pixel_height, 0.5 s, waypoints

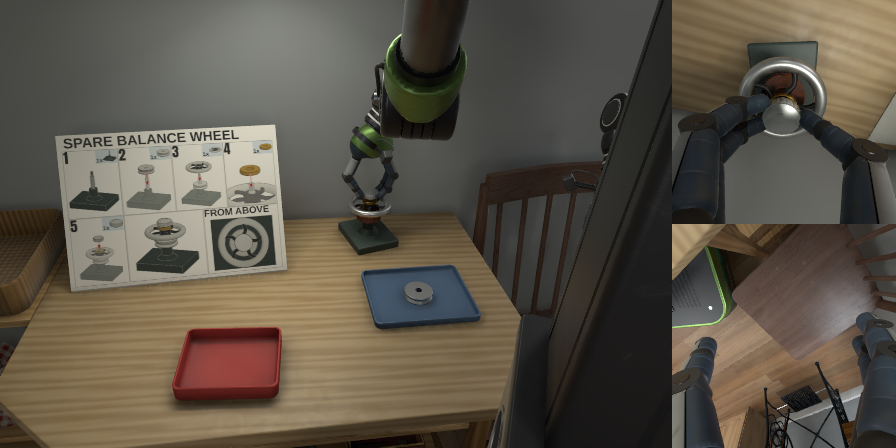R 492 520 769, 0 100 0, 37 0 93, 126, tips 0 -75 146, 12 74 147, -12 74 147. L 82 517 963, 2 100 1, -97 2 -26, 26, tips 0 22 144, 12 -22 146, -12 -22 146. Base. Camera 640, 1 53 85, 100 -2 0

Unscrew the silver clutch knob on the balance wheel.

R594244119500500500500 L368190124499534501519t500513500i500487500m500488500 B500500500
